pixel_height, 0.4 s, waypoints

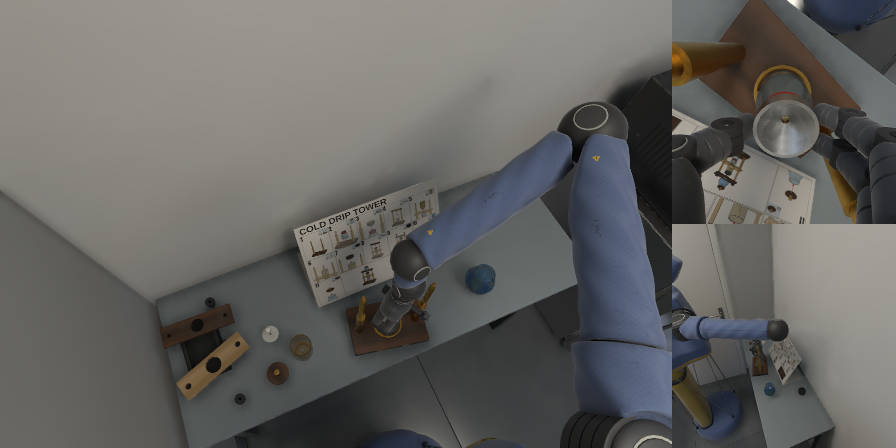R 140 1198 333, -6 100 2, -62 -2 -78, 50, tips 0 -37 176, 15 36 178, -15 36 178. Base. Camera 1342, -1 89 46, 100 1 0

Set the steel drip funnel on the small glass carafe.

R390312143500500500515t500490500i500510500m500509500 B500500500
